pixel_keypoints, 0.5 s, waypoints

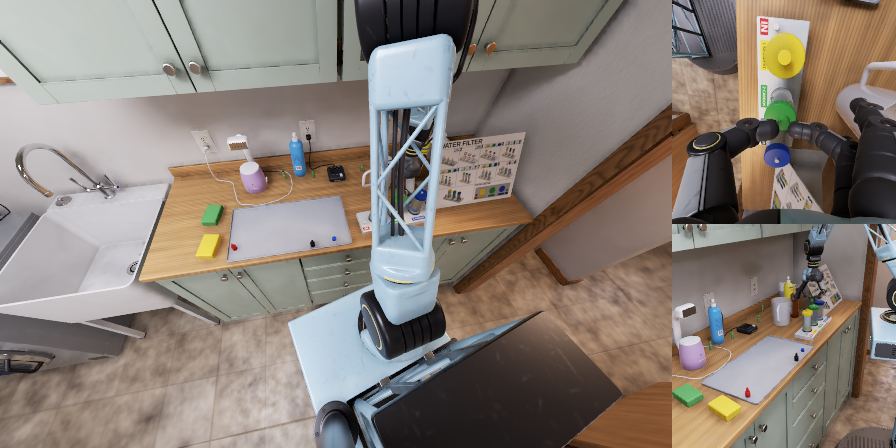R 252 -139 895, 0 58 81, -26 -79 56, 10, tips 0 -18 158, 30 95 176, 0 15 160, -30 95 176. Camera 1732, 0 -58 -81

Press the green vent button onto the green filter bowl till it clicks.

R572416516565454518563449510t500507496i500500500m500490495r500500500
